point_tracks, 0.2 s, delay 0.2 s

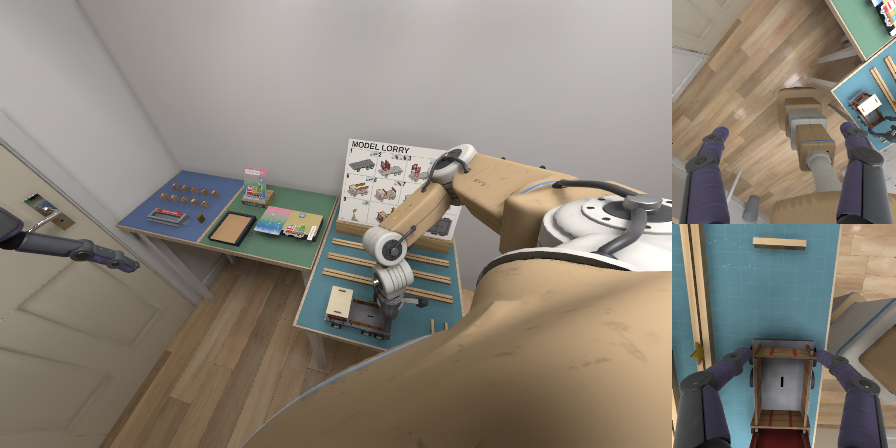R 151 268 645, 13 68 72, -24 73 -64, 75, tips 0 -47 146, 0 44 146. L -344 87 274, 0 67 74, 81 -44 39, 126, tips 0 75 146, 0 -74 147. Base. Head -36 48. Camera 1569, 0 -67 -75
0: (389.0, 297.9, 0.558)
1: (388.7, 300.6, 0.675)
2: (385.8, 333.5, 0.614)
3: (0.000, -0.047, 0.146)
4: (0.000, 0.044, 0.146)
10: (-81.2, 231.4, 0.185)
11: (124.5, 263.8, 0.303)
12: (-32.6, 331.5, 0.246)
13: (0.000, 0.075, 0.146)
14: (0.000, -0.074, 0.147)
base: (0.000, 0.000, 0.000)
head: (-0.627, 0.838)

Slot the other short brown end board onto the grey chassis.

0: (388.9, 298.1, 0.559)
1: (388.7, 299.0, 0.680)
2: (385.5, 335.6, 0.612)
3: (0.000, -0.053, 0.146)
4: (0.000, 0.051, 0.147)
10: (-81.6, 231.6, 0.185)
11: (124.4, 263.8, 0.303)
12: (-32.6, 331.5, 0.246)
head: (-0.626, 0.838)
